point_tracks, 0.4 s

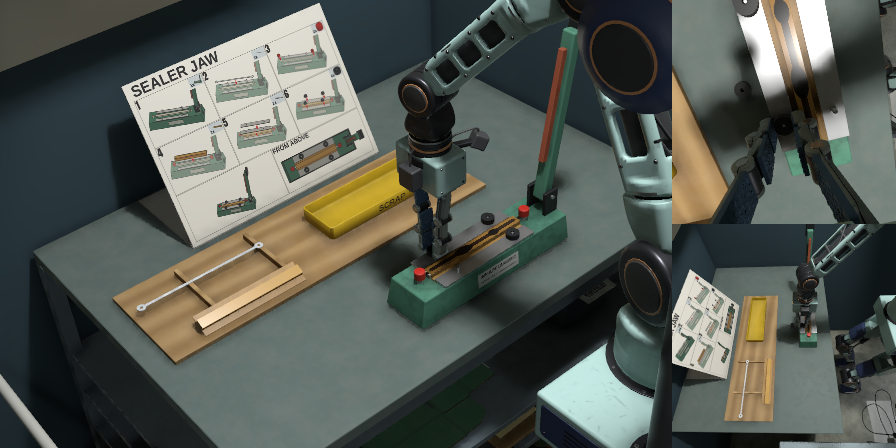R 153 27 1675, 8 78 62, 61 45 -65, 20. Base. Camera 1151, -8 -79 -61
0: (430.4, 178.5, 1.601)
1: (423.8, 234.3, 1.688)
2: (440.6, 245.9, 1.662)
base: (0.000, 0.000, 0.000)

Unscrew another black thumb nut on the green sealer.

0: (431.1, 178.4, 1.601)
1: (422.2, 240.9, 1.675)
2: (442.2, 239.2, 1.675)
